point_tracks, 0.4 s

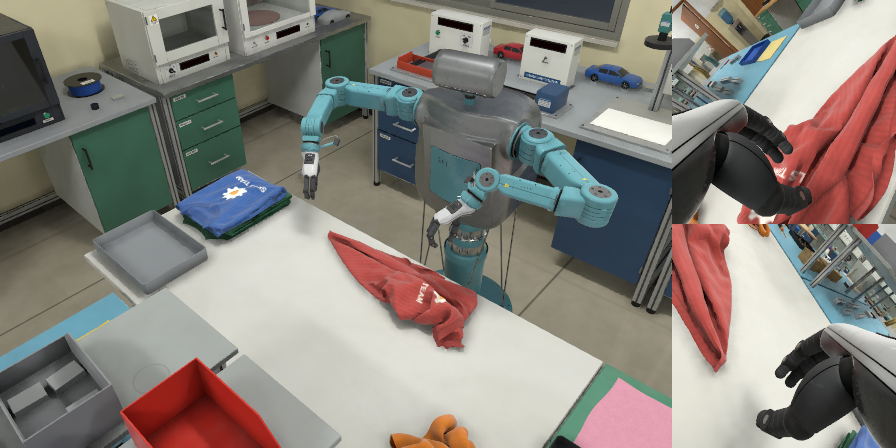R -80 -111 1926, 3 83 55, -18 55 -82, 40, tips 15 20 125, 21 75 125, 4 74 125. L 312 46 1633, -4 81 58, 93 -18 31, 40, tips 15 -19 125, 21 -75 125, 4 -75 126. Base. Camera 1204, -4 -80 -60
0: (310.1, 159.9, 1.860)
1: (313.9, 186.7, 1.951)
2: (310.2, 195.3, 1.902)
3: (0.015, 0.020, 0.125)
4: (0.021, 0.075, 0.125)
5: (0.004, 0.074, 0.125)
10: (447.7, 204.8, 1.563)
11: (450.2, 236.9, 1.642)
12: (432.2, 240.7, 1.624)
13: (0.015, -0.019, 0.125)
14: (0.021, -0.075, 0.125)
15: (0.004, -0.075, 0.126)
base: (0.000, 0.000, 0.000)

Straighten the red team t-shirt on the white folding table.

0: (316.7, 166.4, 1.854)
1: (319.9, 192.8, 1.945)
2: (316.7, 201.7, 1.896)
4: (0.021, 0.074, 0.125)
10: (460.4, 211.4, 1.556)
11: (462.0, 243.1, 1.635)
12: (444.7, 247.6, 1.614)
13: (0.015, -0.019, 0.124)
